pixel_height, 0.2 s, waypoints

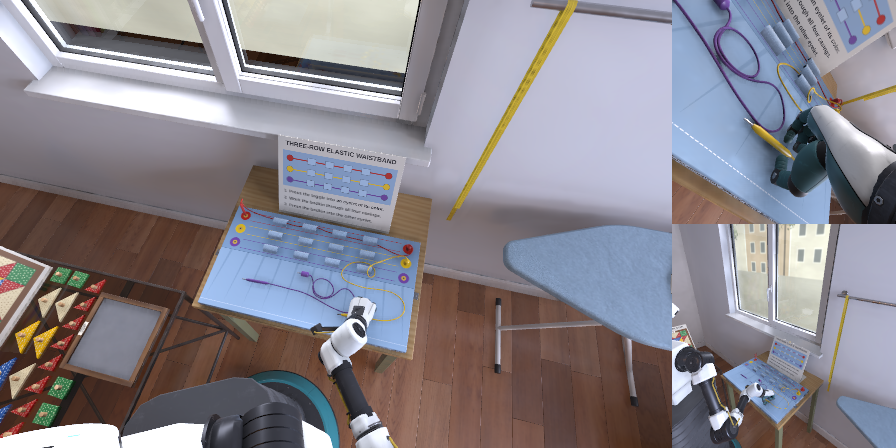R 73 1121 279, 23 97 -3, 14 0 99, 9, tips 18 30 106, 18 64 108, 7 44 74, -10 40 66, -22 39 59. Base. Camera 1118, -1 88 48, 100 1 0

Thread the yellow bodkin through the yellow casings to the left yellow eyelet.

R360316000500500500496t500504500i500496500m500500500r500500500l500500500 B500500500
